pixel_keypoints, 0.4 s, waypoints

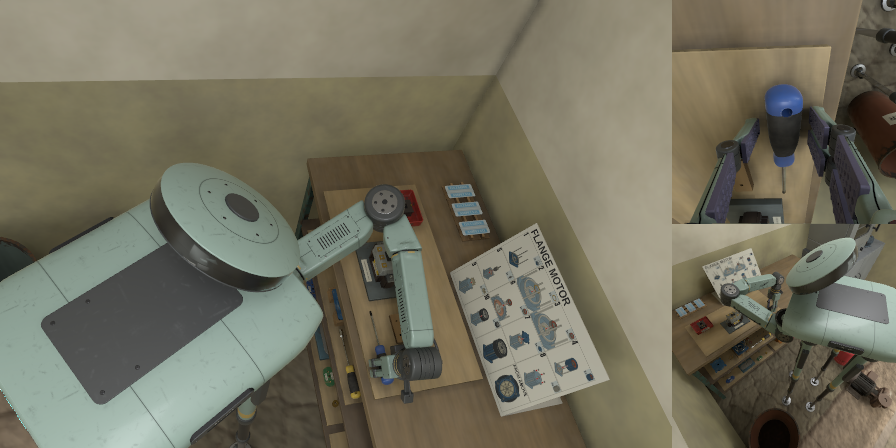R 127 366 1365, -23 28 93, -97 6 -25, 52. Base. Camera 1341, 19 -52 -83

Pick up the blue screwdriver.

R564709501557709498539712503 B500500500
